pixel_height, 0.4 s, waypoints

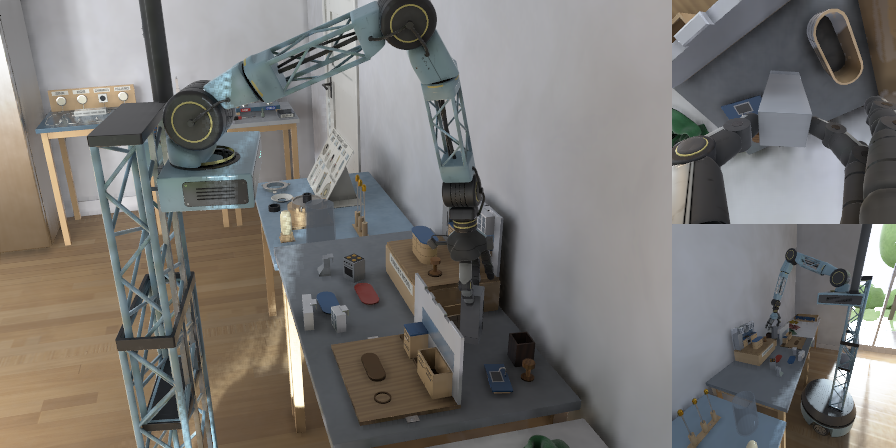R 327 852 1500, 13 99 -4, 37 -1 93, 50, tips 0 -38 176, 30 98 175, 0 36 178, -30 98 176. Base. Camera 1046, -1 40 92, 100 3 0

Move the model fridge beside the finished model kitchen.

R457252260499500500485t500514497i500500500m500479494r500500500 B500500500
